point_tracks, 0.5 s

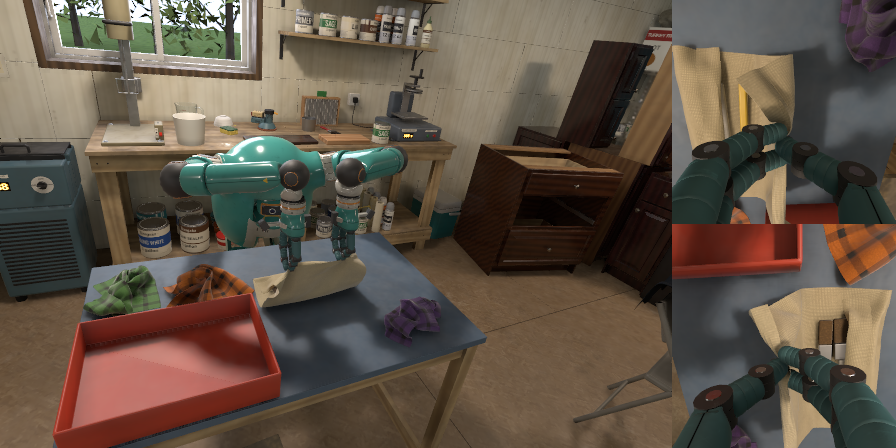R -115 103 943, -8 92 38, -42 -38 82, 0, tips 0 -5 145, 12 3 147, -12 5 147. L 19 87 1003, -7 92 39, 41 39 -83, 0, tips 0 1 141, 12 -6 144, -12 -3 143. Base. Camera 689, 11 -88 -46
0: (291.6, 220.1, 0.897)
1: (291.3, 265.3, 0.935)
2: (288.8, 261.6, 0.951)
3: (0.000, -0.005, 0.145)
4: (0.012, 0.003, 0.147)
5: (-0.012, 0.005, 0.147)
10: (345.7, 214.3, 0.956)
11: (343.5, 256.8, 0.995)
12: (340.4, 253.5, 1.011)
13: (0.000, 0.001, 0.141)
14: (0.012, -0.006, 0.144)
15: (-0.012, -0.003, 0.143)
base: (0.000, 0.000, 0.000)

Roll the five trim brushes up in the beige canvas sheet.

0: (288.7, 213.8, 0.911)
1: (288.9, 258.7, 0.948)
2: (286.5, 255.3, 0.965)
3: (0.000, 0.019, 0.131)
4: (0.012, -0.016, 0.137)
5: (-0.012, -0.013, 0.137)
10: (342.2, 208.4, 0.969)
11: (340.6, 250.8, 1.007)
12: (337.5, 247.6, 1.024)
13: (0.000, -0.010, 0.134)
14: (0.012, 0.007, 0.138)
15: (-0.012, 0.007, 0.138)
